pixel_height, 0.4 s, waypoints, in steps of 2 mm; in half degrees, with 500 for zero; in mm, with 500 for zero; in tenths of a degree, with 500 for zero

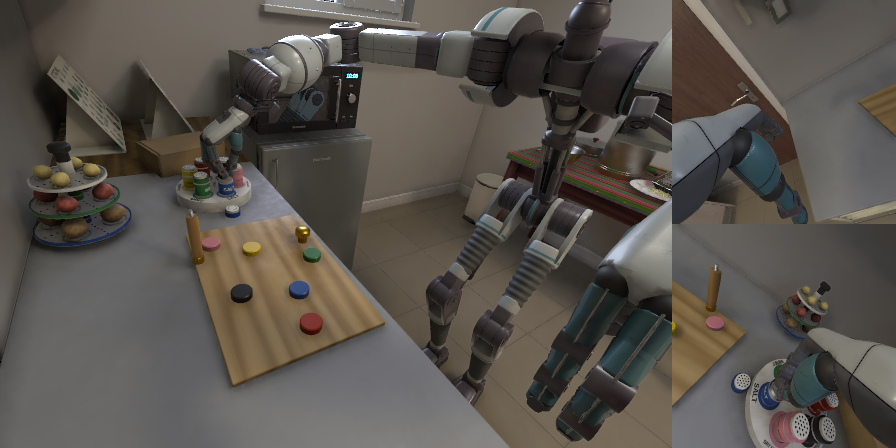R -268 387 847, 1 100 5, -86 3 -51, 0, tips 20 49 153, 30 62 154, 6 64 154. L 248 231 185, 0 100 0, 79 0 62, 119, tips 22 14 152, 30 -130 154, 6 -130 154. Base. Camera 1311, 5 53 85, 100 -10 0

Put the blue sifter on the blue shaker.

R225174455491500494500t502504499i499501500m500500500 L586355540500500500500 B500500500
